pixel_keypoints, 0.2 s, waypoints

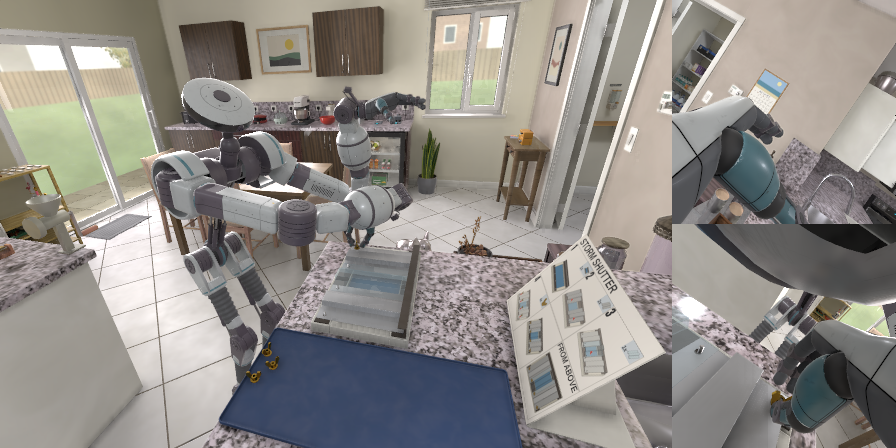R 88 74 1345, -15 86 48, -97 -23 11, 22, tips 22 37 153, 34 79 155, 9 79 155. L 254 -406 1187, 57 54 -62, -80 54 -27, 119, tips 21 14 152, 30 -130 154, 6 -130 154. Base. Camera 731, -5 -90 -44

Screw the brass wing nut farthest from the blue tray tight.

R525487502523527501516526498t500510499i500491500m500492499 L547315500554344500583318500 B500501500
